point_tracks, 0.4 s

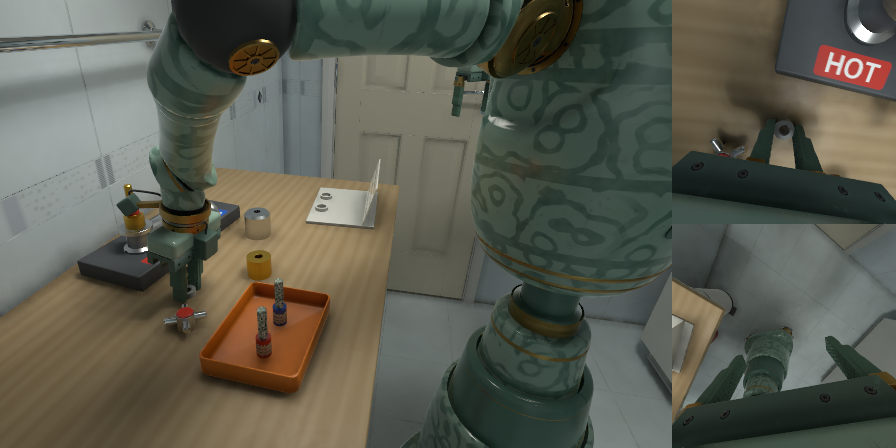R 354 -300 1074, -3 89 45, 81 -24 53, 110. L -238 102 656, -16 86 48, 33 -41 85, 25. Base. Camera 409, 3 -89 -45
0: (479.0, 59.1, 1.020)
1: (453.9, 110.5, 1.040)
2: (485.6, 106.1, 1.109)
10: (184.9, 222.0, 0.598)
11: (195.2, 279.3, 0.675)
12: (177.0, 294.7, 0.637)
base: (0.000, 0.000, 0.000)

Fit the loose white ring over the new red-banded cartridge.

0: (479.0, 59.1, 1.020)
1: (453.8, 110.5, 1.040)
2: (485.6, 106.1, 1.109)
10: (182.9, 210.3, 0.590)
11: (192.5, 270.5, 0.665)
12: (176.2, 283.7, 0.631)
